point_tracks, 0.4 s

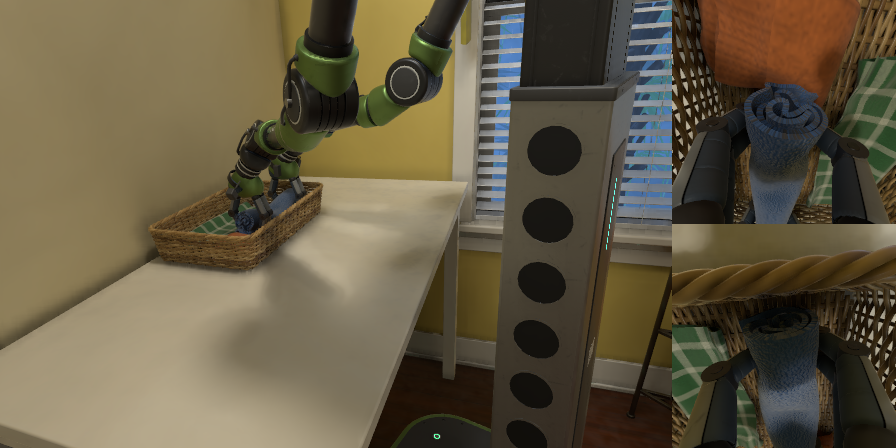R -140 -50 1332, 7 93 35, 93 7 -36, 21, tips 0 -19 146, 12 20 147, -12 19 146. L -212 11 1161, 7 93 36, -93 -6 36, 24, tips 0 20 146, 12 -21 147, -12 -20 147. Base. Camera 1220, -7 -93 -35
0: (282.4, 165.4, 1.290)
1: (280.6, 205.4, 1.340)
2: (293.2, 206.3, 1.325)
3: (0.000, -0.019, 0.146)
4: (0.012, 0.020, 0.147)
5: (-0.012, 0.019, 0.146)
10: (244.3, 181.5, 1.118)
11: (243.6, 226.6, 1.169)
12: (258.7, 227.8, 1.153)
13: (0.000, 0.020, 0.146)
14: (0.012, -0.021, 0.147)
15: (-0.012, -0.020, 0.147)
base: (0.000, 0.000, 0.000)

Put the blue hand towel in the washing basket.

0: (282.4, 165.3, 1.290)
1: (277.1, 205.1, 1.344)
2: (296.7, 206.4, 1.321)
3: (0.000, -0.035, 0.147)
4: (0.012, 0.035, 0.148)
5: (-0.012, 0.035, 0.147)
10: (244.3, 181.5, 1.118)
11: (239.9, 226.3, 1.172)
12: (262.4, 228.1, 1.149)
13: (0.000, 0.035, 0.146)
14: (0.012, -0.036, 0.147)
15: (-0.012, -0.035, 0.147)
